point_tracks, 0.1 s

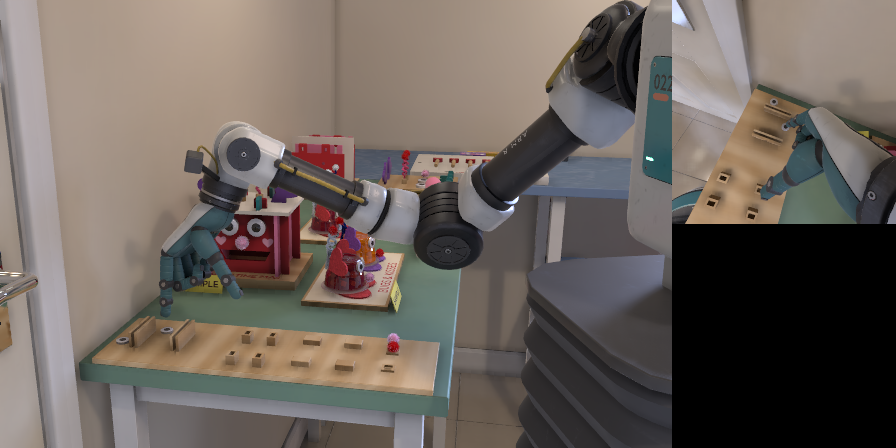R -193 107 1016, 23 97 -11, -91 25 33, 71, tips 15 -12 123, 16 104 124, 6 44 74, -10 40 66, -21 39 59. Base. Camera 434, 0 -96 -27
0: (180.8, 216.9, 1.030)
1: (226.1, 292.0, 1.001)
2: (171.0, 306.2, 1.031)
3: (0.015, -0.012, 0.123)
4: (0.016, 0.104, 0.124)
5: (0.006, 0.044, 0.074)
6: (-0.010, 0.040, 0.066)
7: (-0.021, 0.039, 0.059)
base: (0.000, 0.000, 0.000)

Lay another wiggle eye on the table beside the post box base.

0: (181.3, 226.3, 1.034)
1: (226.3, 301.5, 1.005)
2: (171.5, 315.3, 1.035)
3: (0.015, -0.013, 0.123)
4: (0.016, 0.106, 0.124)
